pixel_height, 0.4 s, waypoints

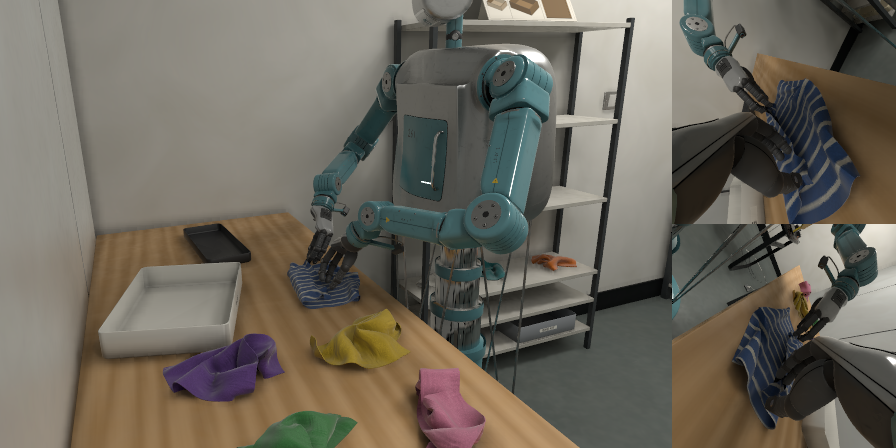R -75 493 1350, -43 88 -18, 26 -7 -96, 30, tips 15 24 125, 21 69 125, 4 69 126. L -23 492 1170, -43 88 -18, 36 -1 -93, 30, tips 15 -24 124, 21 -70 125, 4 -69 125. Base. Camera 532, -1 29 96, 100 2 0

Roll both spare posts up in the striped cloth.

R322242077501540462503t500497500i500503500m500502500 L344269077526460473503t501503500i500498500m500497500 B500500500
